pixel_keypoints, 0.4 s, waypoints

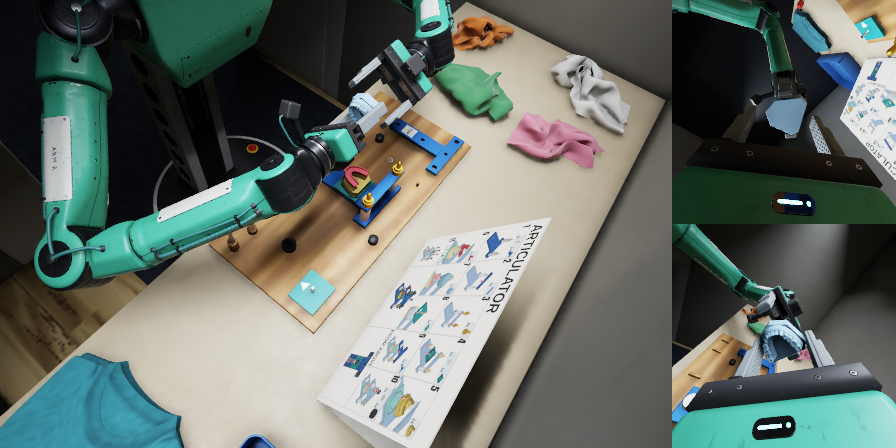R 53 -196 717, 64 -64 43, 62 10 -78, 60. L 64 -219 729, -64 65 -41, 63 75 20, 80. Base. Camera 1612, 7 -49 -87

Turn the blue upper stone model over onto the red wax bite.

R485391500515336497544329503 L568272493548356493513289492 B500500500
